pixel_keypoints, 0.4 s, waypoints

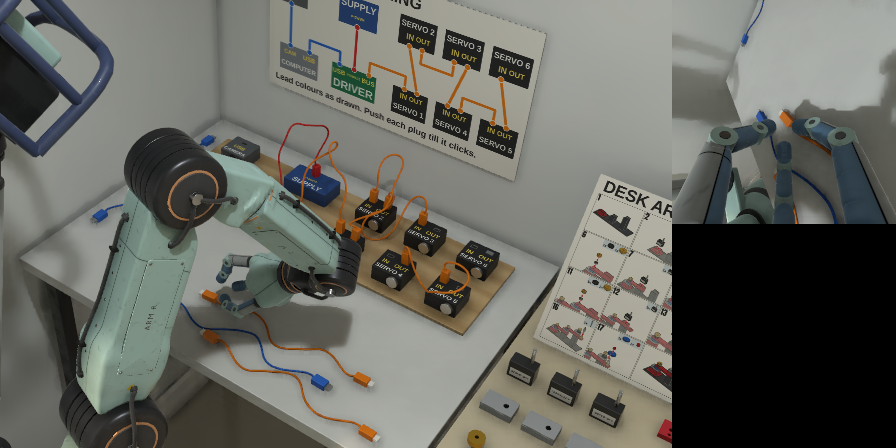R -181 108 1586, -72 17 67, 48 82 31, 22, tips 0 -19 146, 17 9 146, -16 10 146. Base. Camera 1152, 5 -77 -64

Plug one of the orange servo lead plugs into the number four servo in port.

R439585503385582502399615503t500500500i500501500m500500500 B500500500
